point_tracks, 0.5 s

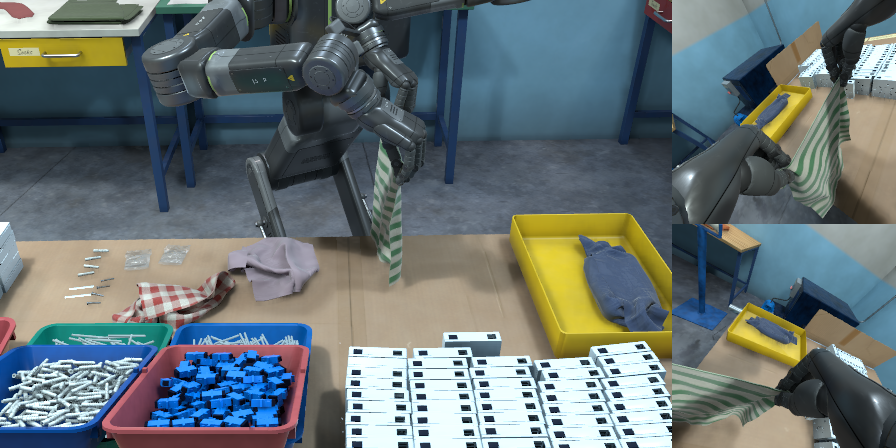R 108 -90 1174, 6 77 64, 98 7 -17, 0, tips 14 43 125, 20 53 126, 4 49 127, -13 47 122, -28 49 109. L 102 -194 1356, -8 93 36, -86 -24 45, 0, tips 15 -42 125, 22 -52 126, 3 -47 125, -12 -47 121, -28 -49 109. Base. Camera 808, -1 -85 -53
0: (400.7, 105.1, 1.097)
1: (394.4, 168.1, 1.176)
2: (406.5, 168.8, 1.172)
3: (0.014, 0.043, 0.125)
4: (0.020, 0.053, 0.126)
5: (0.004, 0.049, 0.127)
6: (-0.013, 0.047, 0.122)
7: (-0.028, 0.049, 0.109)
10: (395.2, 57.7, 1.313)
11: (383.8, 120.5, 1.361)
12: (393.1, 122.4, 1.352)
13: (0.015, -0.042, 0.125)
14: (0.022, -0.052, 0.126)
15: (0.003, -0.047, 0.125)
16: (-0.012, -0.047, 0.121)
17: (-0.028, -0.049, 0.109)
base: (0.000, 0.000, 0.000)

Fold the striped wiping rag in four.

0: (416.1, 123.6, 1.113)
1: (406.6, 184.3, 1.192)
2: (418.5, 185.4, 1.189)
3: (0.017, 0.064, 0.117)
4: (0.020, 0.037, 0.120)
5: (0.005, 0.042, 0.123)
6: (-0.013, 0.048, 0.122)
10: (407.9, 73.8, 1.328)
11: (394.5, 134.8, 1.377)
12: (403.8, 137.0, 1.369)
13: (0.017, -0.062, 0.117)
14: (0.020, -0.040, 0.121)
15: (0.004, -0.042, 0.123)
16: (-0.012, -0.048, 0.121)
17: (-0.028, -0.050, 0.109)
